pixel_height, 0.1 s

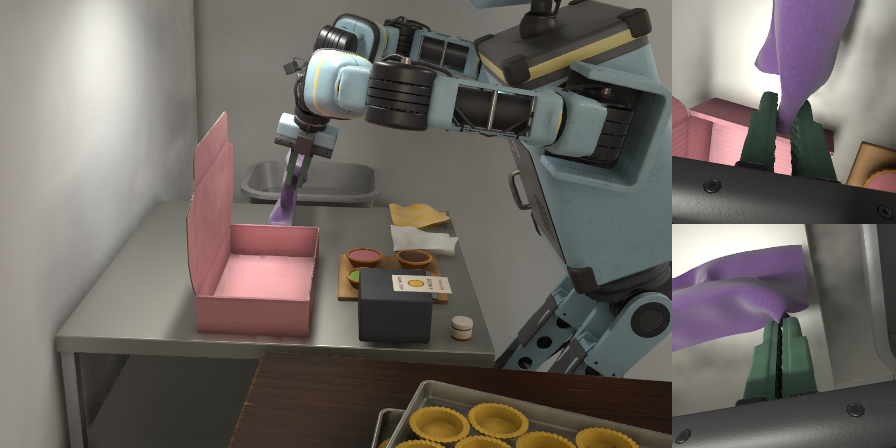R -44 406 1638, -25 97 1, 4 0 100, 2. L -68 440 1430, -23 96 18, 97 24 -3, 12. Base. Camera 580, 1 35 94, 100 -3 0

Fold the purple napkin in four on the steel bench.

R318144157500499496498 L302186126500500496494 B500500500
